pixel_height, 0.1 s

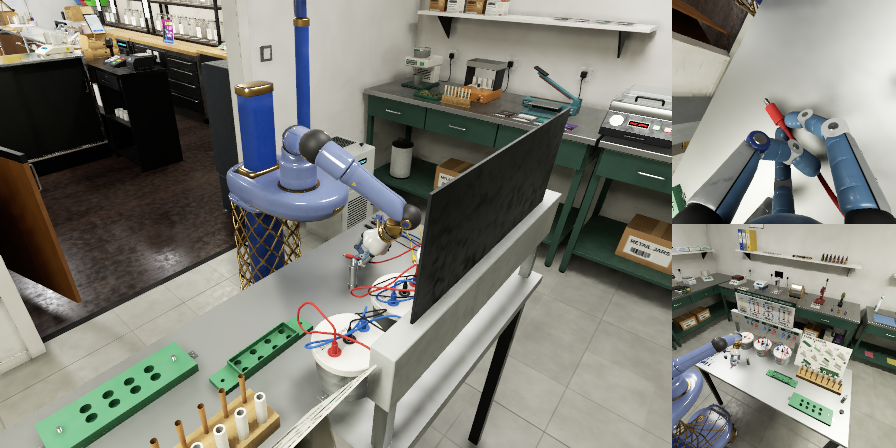R 75 781 1092, -55 78 30, 69 63 -37, 17, tips 0 28 102, 11 4 144, -10 4 144. Base. Camera 794, 1 51 86, 100 -2 0

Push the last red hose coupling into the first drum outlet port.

R354257011500500500524t500500500i513516506m487515506 B500500500
